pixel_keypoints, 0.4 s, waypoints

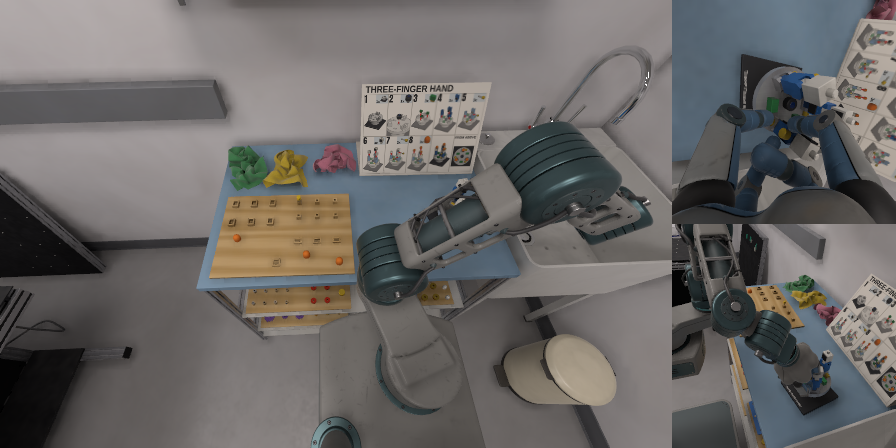R 418 -40 751, -19 2 98, 42 -90 10, 0, tips 0 -32 158, 20 0 158, 0 -24 98, -20 0 158. Base. Head -2 57. Camera 731, 0 -55 -83

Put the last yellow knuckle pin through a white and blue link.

R689480446t500500500i500500501m500500501r500500500 B500500500 E499499
